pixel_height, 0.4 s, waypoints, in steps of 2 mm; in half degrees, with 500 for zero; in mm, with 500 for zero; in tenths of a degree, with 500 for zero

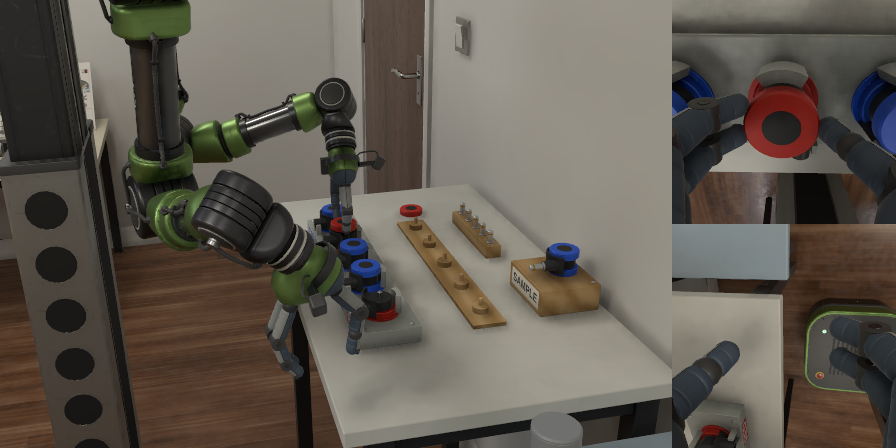R -32 537 853, 13 99 4, -95 14 -29, 62, tips 0 -40 146, 12 39 147, -12 39 146. L 0 584 1415, 1 100 2, 11 2 -99, 46, tips 0 31 145, 12 -32 147, -12 -32 146. Base. Camera 1510, -1 39 92, 100 3 0

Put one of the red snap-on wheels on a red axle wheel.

R322352487500500500501t500500500i500501500m500500500 L343222460500500500485t500496499i500502499m500505499 B500500500
